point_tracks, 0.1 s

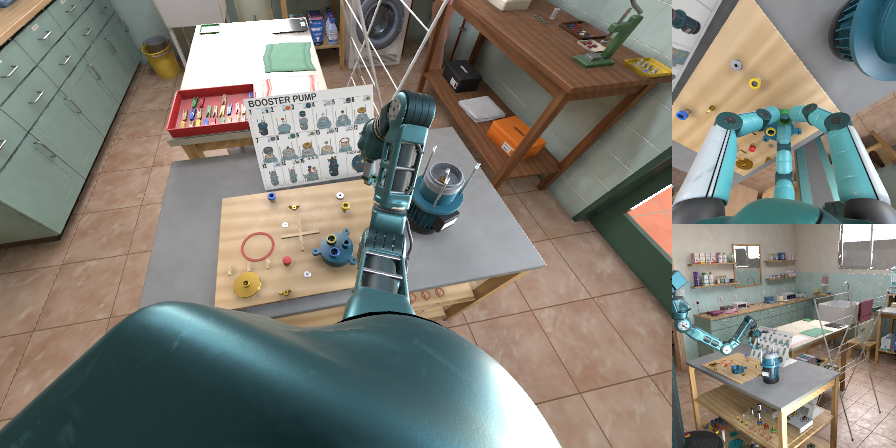R 100 -128 686, 0 54 84, 47 75 -47, 14, tips 0 -15 152, 14 8 152, -13 7 152. Base. Head 34 57. Camera 725, 0 -54 -84
0: (379.2, 138.9, 0.585)
1: (369.1, 171.3, 0.694)
2: (375.9, 179.7, 0.678)
3: (0.000, -0.015, 0.152)
4: (0.014, 0.008, 0.152)
5: (-0.013, 0.007, 0.152)
base: (0.000, 0.000, 0.000)
head: (0.600, 0.999)

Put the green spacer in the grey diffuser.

0: (399.6, 124.9, 0.553)
1: (387.8, 162.7, 0.660)
2: (391.5, 168.0, 0.649)
3: (0.000, -0.009, 0.149)
4: (0.004, 0.003, 0.147)
5: (-0.003, 0.002, 0.147)
